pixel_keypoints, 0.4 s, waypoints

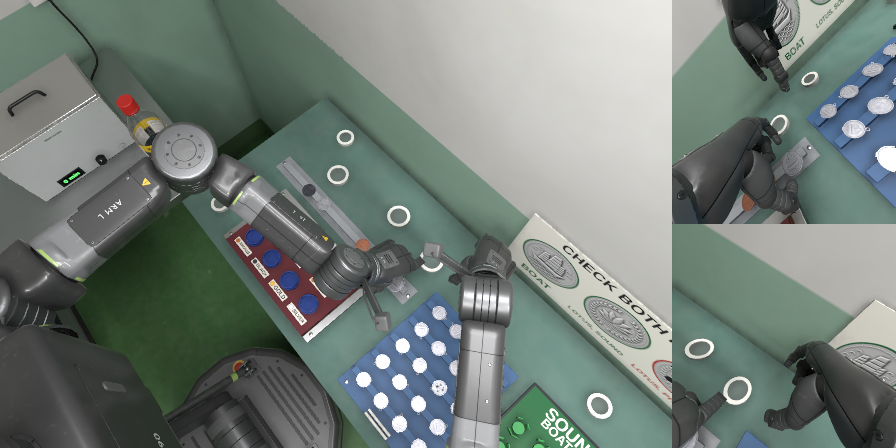R 253 73 849, -10 24 97, 65 -72 24, 48, tips 15 4 124, 15 90 124, 6 43 74, -10 40 66, -21 39 59. L 121 115 904, 8 39 92, -86 49 -13, 37, tips 15 -11 113, 15 -83 114, 6 -43 74, -10 -40 66, -21 -39 59. Base. Camera 911, -9 -39 -92

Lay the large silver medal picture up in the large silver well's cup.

R656538500619574500639536500t500500500i500500500m500500499r500500500l500500500 L560555503547593502570572502t500499499i500500500m500500500r500500500l500500500
